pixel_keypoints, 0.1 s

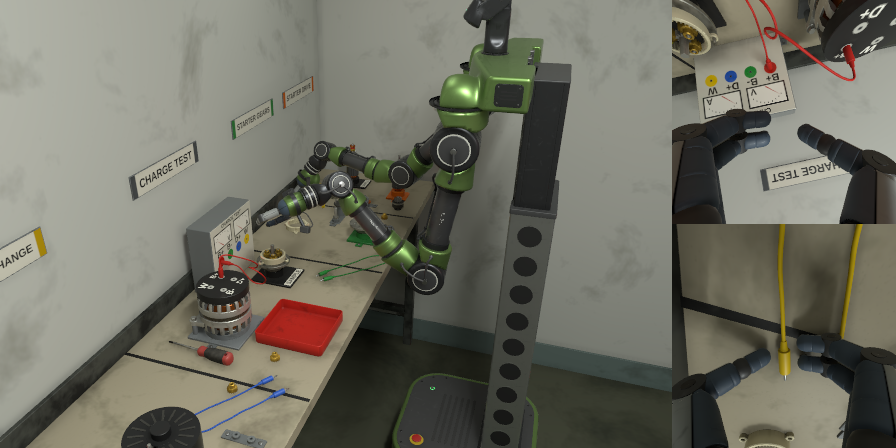R -105 -74 2318, 2 90 44, 100 -3 2, 25, tips 0 -22 130, 12 21 131, -12 21 131. L -206 -4 1606, -80 40 44, -42 13 -90, 26, tips 0 22 130, 12 -21 131, -12 -21 130. Base. Camera 964, -2 -90 -44

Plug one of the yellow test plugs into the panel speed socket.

R472431501466473501480472501t500500500i500500500m500500500 L458469500419498498430495502t500500500i500500500m500499500 B500500500
